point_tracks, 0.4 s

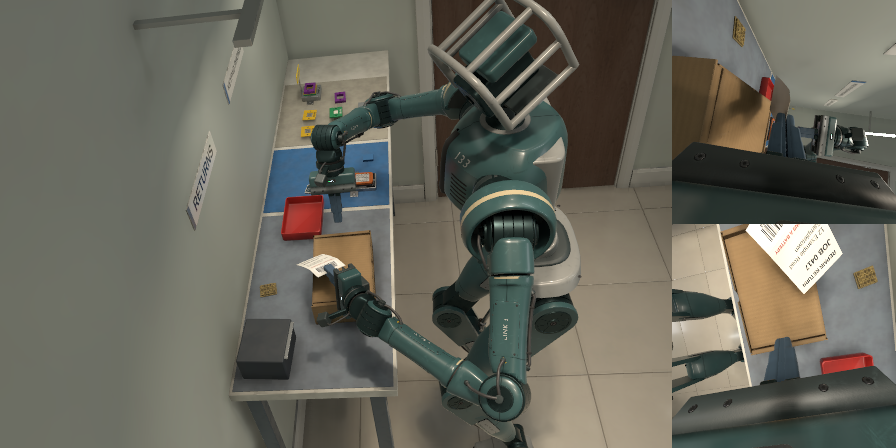R 5 -18 1647, 13 90 41, -99 10 9, 0. L -15 109 1528, -45 -43 78, -8 -85 -51, 0. Base. Camera 1285, -13 -70 -70
0: (330.6, 171.3, 1.597)
1: (340.8, 215.5, 1.646)
2: (332.9, 216.3, 1.648)
10: (353.0, 296.1, 1.434)
11: (328.3, 266.2, 1.523)
12: (329.1, 273.2, 1.533)
base: (0.000, 0.000, 0.000)

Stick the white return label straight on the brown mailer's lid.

0: (330.5, 171.4, 1.598)
1: (340.7, 215.5, 1.646)
2: (332.9, 216.3, 1.648)
10: (337.5, 297.8, 1.441)
11: (337.1, 261.2, 1.535)
12: (338.1, 267.9, 1.546)
